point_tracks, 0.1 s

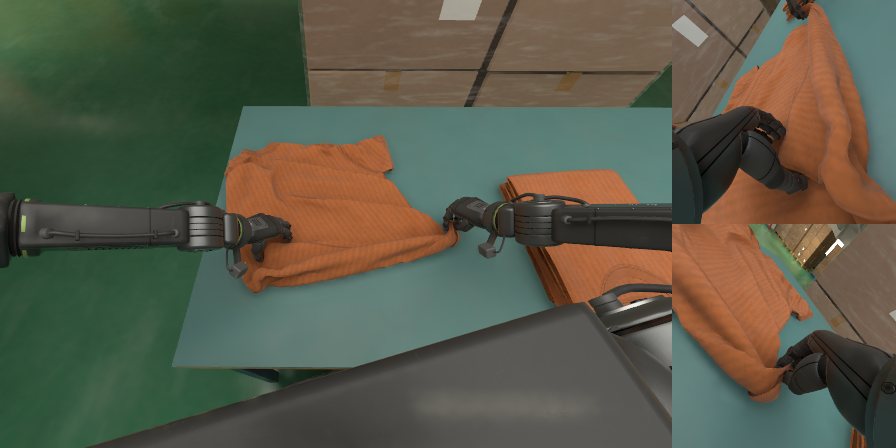R 261 10 657, -4 47 88, -49 -78 39, 0, tips 7 44 100, 19 44 105, 2 50 107, -10 40 103, -23 42 92. L -138 53 643, -1 53 85, -73 58 -37, 61, tips 12 -3 104, 17 -77 105, 3 -77 105, -11 -76 102, -23 -77 91. Base. Head -15 58. Camera 595, 0 -53 -85
0: (475.3, 198.4, 0.551)
1: (453.3, 230.7, 0.653)
2: (447.6, 223.8, 0.661)
3: (0.007, 0.044, 0.100)
4: (0.019, 0.044, 0.105)
5: (0.002, 0.050, 0.107)
6: (-0.010, 0.040, 0.103)
7: (-0.023, 0.042, 0.092)
10: (261.3, 217.4, 0.541)
11: (257.5, 258.5, 0.628)
12: (287.2, 236.1, 0.658)
13: (0.012, -0.003, 0.104)
14: (0.017, -0.077, 0.105)
15: (0.003, -0.077, 0.105)
16: (-0.011, -0.076, 0.102)
17: (-0.023, -0.077, 0.091)
base: (0.000, 0.000, 0.000)
head: (-0.261, 1.011)

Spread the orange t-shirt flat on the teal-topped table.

3: (0.017, 0.068, 0.084)
4: (0.016, 0.026, 0.095)
5: (0.004, 0.036, 0.099)
10: (261.2, 217.5, 0.540)
11: (257.6, 258.3, 0.628)
12: (287.0, 236.2, 0.657)
13: (0.012, -0.004, 0.104)
14: (0.017, -0.076, 0.105)
15: (0.003, -0.076, 0.105)
16: (-0.011, -0.074, 0.102)
17: (-0.023, -0.075, 0.091)
